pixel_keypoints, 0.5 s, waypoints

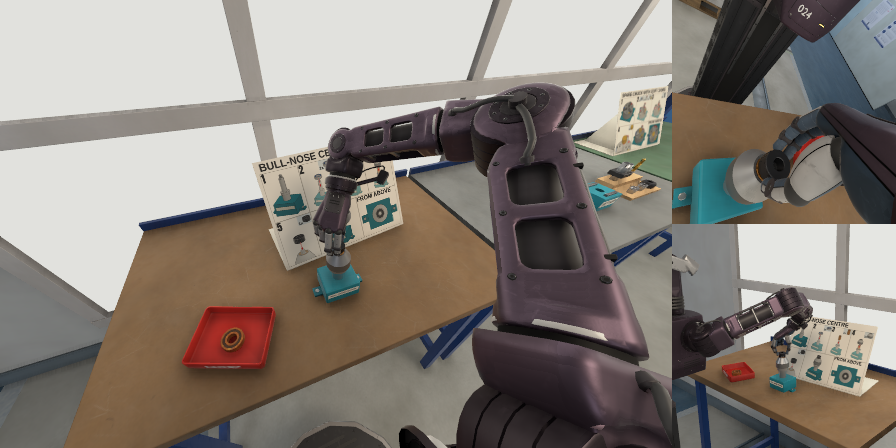R 4 45 491, 0 74 67, -33 64 -70, 28, tips 13 18 104, 20 59 105, 6 58 105, -9 34 55, -18 33 50. Base. Camera 526, 0 -74 -67

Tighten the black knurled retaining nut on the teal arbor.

R501463502505524485497536517t501512497i499495499m499494498r500500498l500500498 B500500500
